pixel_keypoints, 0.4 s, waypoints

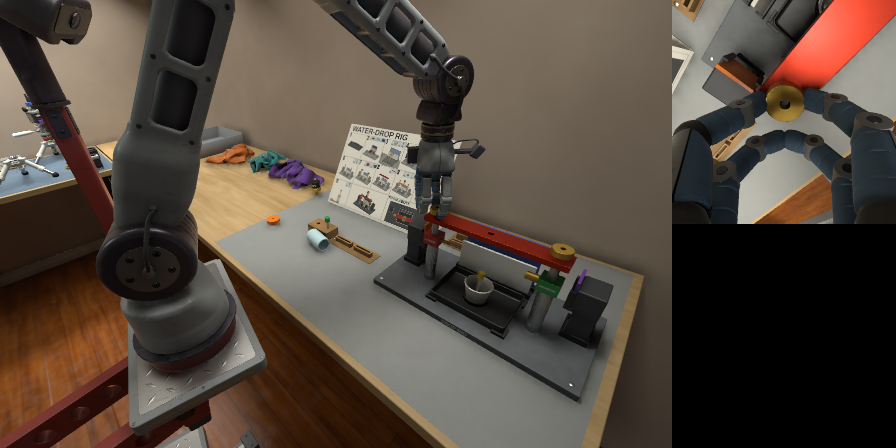R 202 -35 656, 7 86 51, -7 52 -85, 24, tips 17 -19 146, 18 21 147, -18 5 141, -18 -4 142. Base. Camera 1291, -6 -85 -52

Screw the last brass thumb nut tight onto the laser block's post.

R597392497590467494593480502t500499500i500500500m500500500r500500500 B500500500
